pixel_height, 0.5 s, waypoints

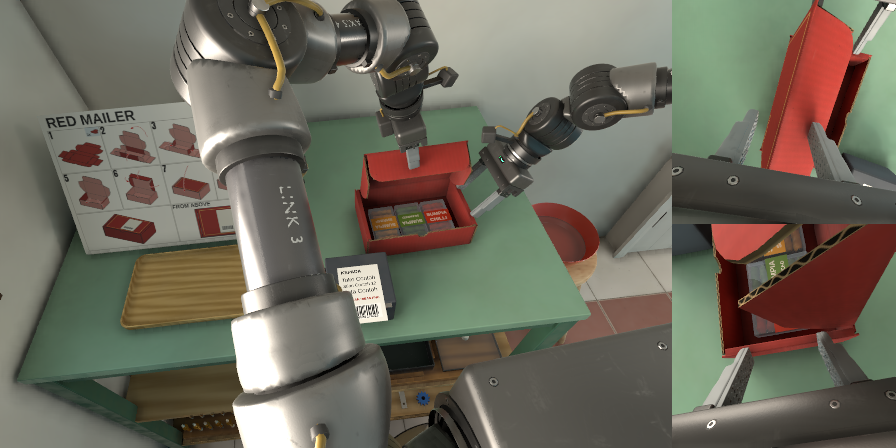R 259 632 564, -55 83 -8, -18 -2 98, 70. L 117 504 578, 21 95 22, 19 18 -97, 55. Base. Camera 706, -3 78 62, 100 4 0

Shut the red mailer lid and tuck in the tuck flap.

R469200064498500499499 L413178161521494503500 B500500500
